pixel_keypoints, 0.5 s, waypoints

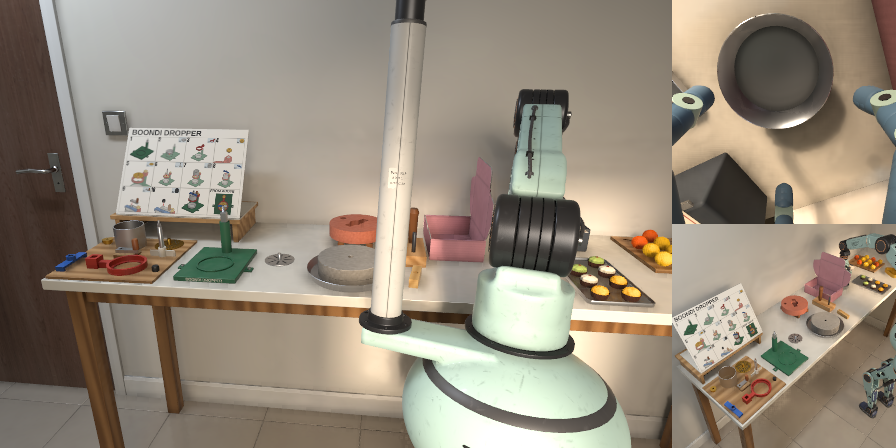R 556 24 1345, 0 94 33, -43 -30 85, 121, tips 0 -69 147, 59 34 147, -59 34 147. Base. Camera 525, 0 -95 -33

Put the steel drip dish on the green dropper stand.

R685460477701529475659506479t500500500i500500500m500500500
